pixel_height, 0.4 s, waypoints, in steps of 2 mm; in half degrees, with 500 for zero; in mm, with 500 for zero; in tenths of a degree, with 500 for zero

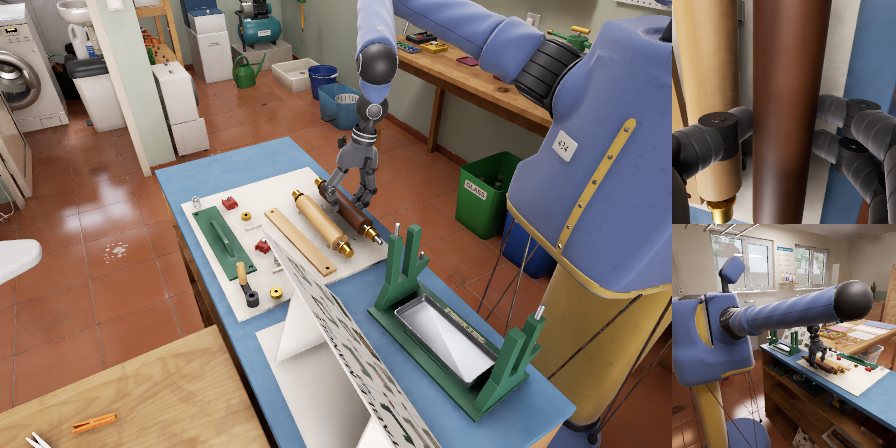R 22 655 907, -23 97 -13, 84 26 48, 42, tips 0 -33 176, 15 31 178, -15 31 178. Base. Camera 1595, 0 62 78, 100 0 0

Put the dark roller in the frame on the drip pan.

R350171526503499497486t500521493i500483495m500482495 B500500500
